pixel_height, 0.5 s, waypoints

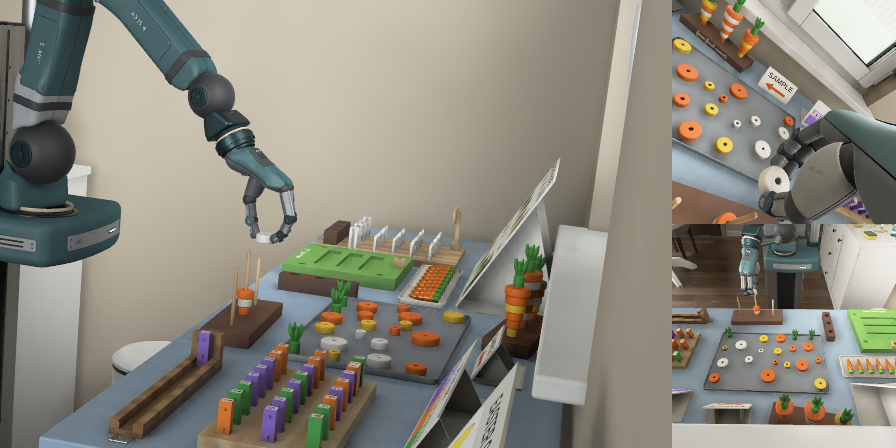R -78 350 1773, 1 100 -1, 88 -1 -48, 25, tips 15 27 124, 24 67 125, 6 68 125. Base. Camera 515, 2 18 98, 100 -10 0

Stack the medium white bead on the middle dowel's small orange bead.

R249234157501502502486t501512497i499494498m500495498
